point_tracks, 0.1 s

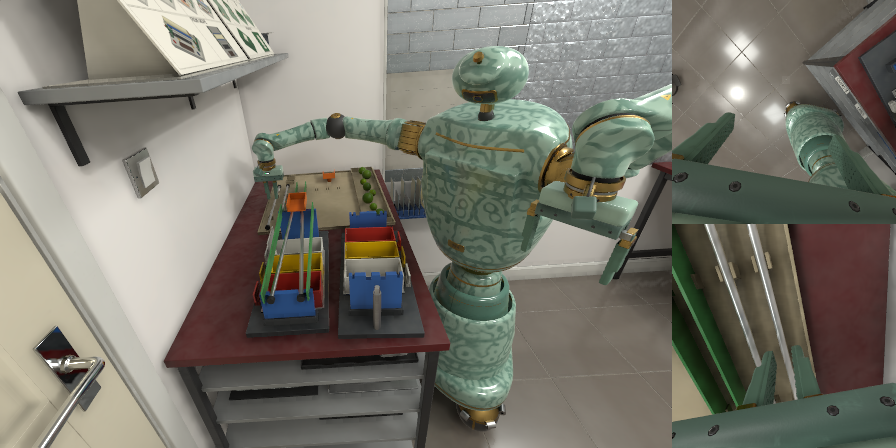R -260 -116 1296, 6 87 50, -100 7 0, 20. L 385 59 535, 5 87 50, -60 -37 71, 110. Base. Camera 592, -6 -86 -50
0: (266.7, 166.8, 1.237)
1: (276.3, 194.4, 1.296)
2: (266.7, 195.1, 1.296)
10: (587.0, 192.9, 0.476)
11: (523.5, 241.9, 0.581)
12: (609.6, 276.4, 0.489)
base: (0.000, 0.000, 0.000)

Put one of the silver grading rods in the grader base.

0: (267.6, 172.2, 1.248)
1: (277.2, 199.3, 1.307)
2: (267.6, 200.0, 1.307)
10: (586.9, 192.9, 0.476)
11: (523.4, 242.0, 0.581)
12: (609.5, 276.5, 0.489)
